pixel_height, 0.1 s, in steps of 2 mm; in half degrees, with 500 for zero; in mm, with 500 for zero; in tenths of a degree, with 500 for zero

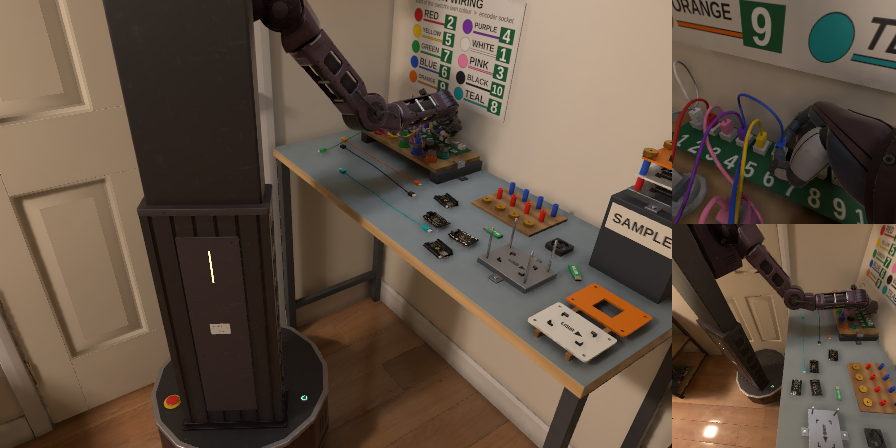R 316 581 1464, -27 83 48, 84 -4 54, 4, tips 16 26 91, 16 48 92, 5 38 53, -9 37 46, -18 35 43. Base. Camera 1446, 0 53 85, 100 -1 0

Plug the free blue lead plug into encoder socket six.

R438131432500500500505t500497500i500503500m500500500r500500500l500500500 B500500500
